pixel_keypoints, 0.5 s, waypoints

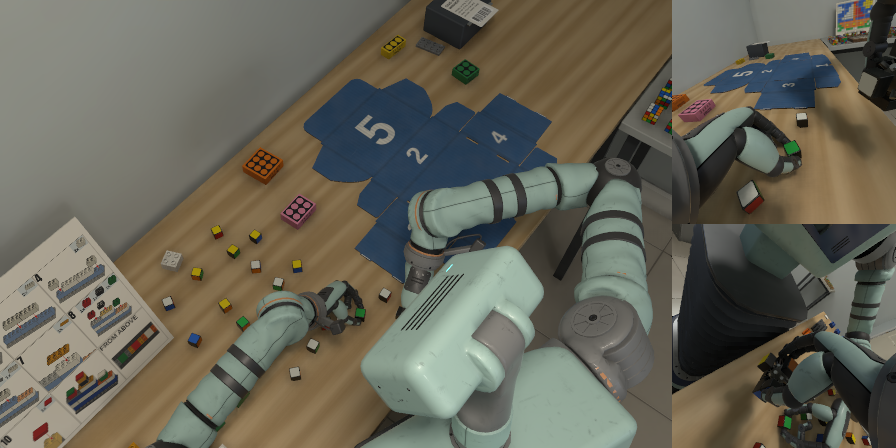R 133 158 1188, 1 54 84, -40 77 -49, 50, tips 13 11 104, 21 73 105, 6 73 105. L 41 164 1282, 57 53 63, -18 83 -53, 9, tips 13 -24 104, 13 -54 106, 6 -36 62. Base. Camera 1185, -1 -54 -84

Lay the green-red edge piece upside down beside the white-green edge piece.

R583587500582616497571656503t505544483i498475496m499475493 L484582490520636494522621490t501488496i502514496m500500497 B500500500
